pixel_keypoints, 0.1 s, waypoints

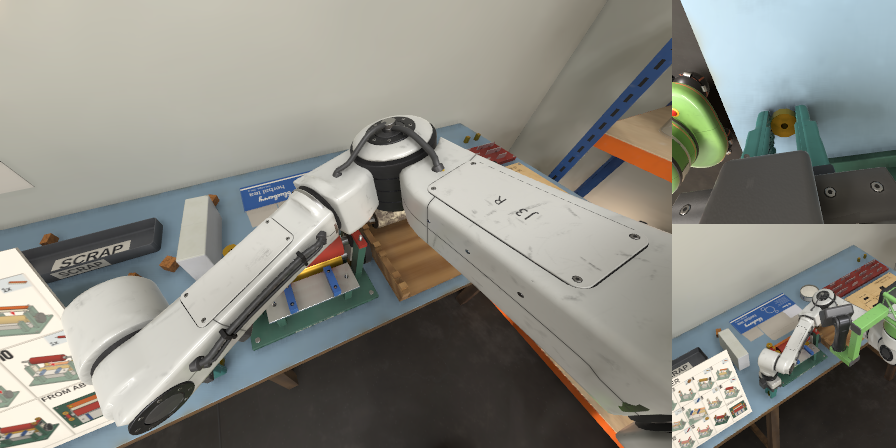R -215 246 399, 0 65 76, -40 -70 59, 24. Base. Head -25 50. Camera 479, 0 -64 -76

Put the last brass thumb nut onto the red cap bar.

R334674438374709470373691436 B500500500 E502500
